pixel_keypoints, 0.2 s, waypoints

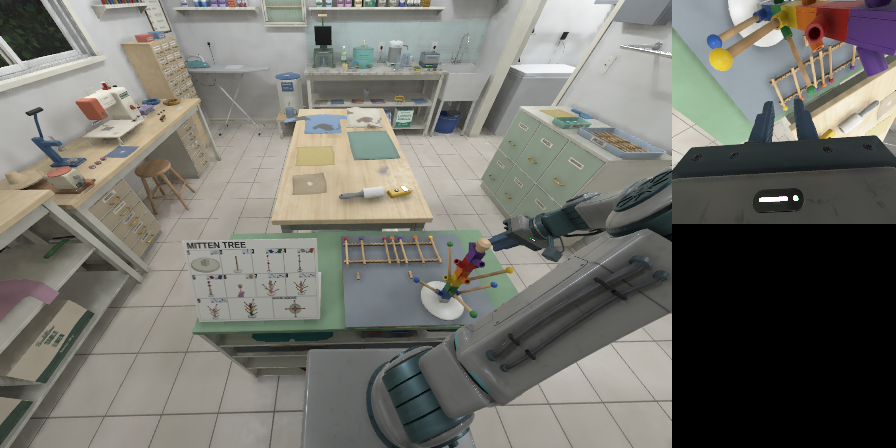R 482 64 686, -36 41 84, -89 -43 -17, 24. Base. Camera 1604, 0 -69 -72

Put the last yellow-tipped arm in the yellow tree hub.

R669492621644527590633521595 B500500500
